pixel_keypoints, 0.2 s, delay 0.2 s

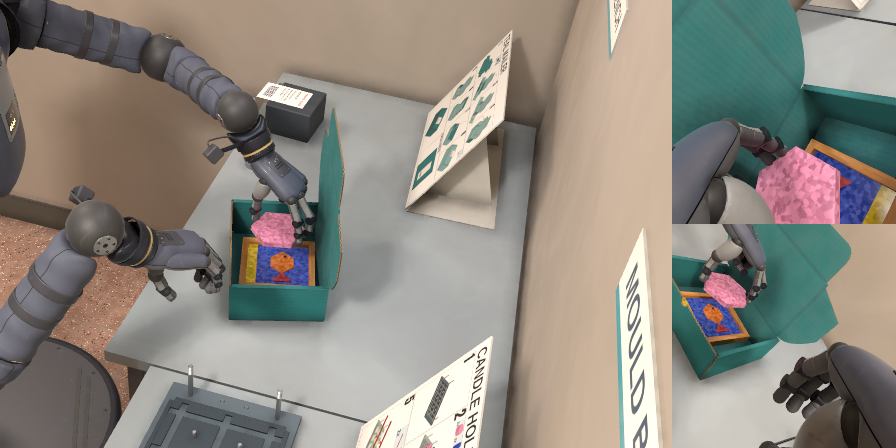R -225 91 1262, 3 71 70, 80 -44 41, 34, tips 15 22 124, 21 71 125, 4 71 126, -13 71 121, -27 74 109. L -105 3 1538, -10 78 62, -88 -36 32, 80, tips 16 0 125, 23 -95 126, 6 -95 125, -10 -43 56, -22 -42 51. Base. Camera 1838, 11 -78 -62

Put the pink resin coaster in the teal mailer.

R336504500333603500367576501t500500500i500500500m500500500l500500500 L445464520421528517460553520t500479500i500507501m500514499r500500500l501500500 B500500500
